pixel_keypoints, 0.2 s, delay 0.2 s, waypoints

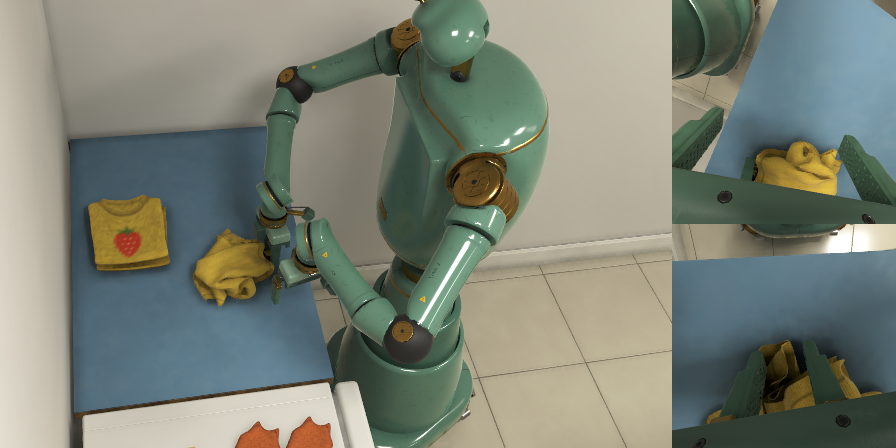R -160 71 2091, -9 68 73, 39 70 -60, 36. L -79 145 1864, -18 55 82, -88 28 -38, 110. Base. Camera 1620, 10 -67 -73

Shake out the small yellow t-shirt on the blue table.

R437496503431534502438556504 B500500500
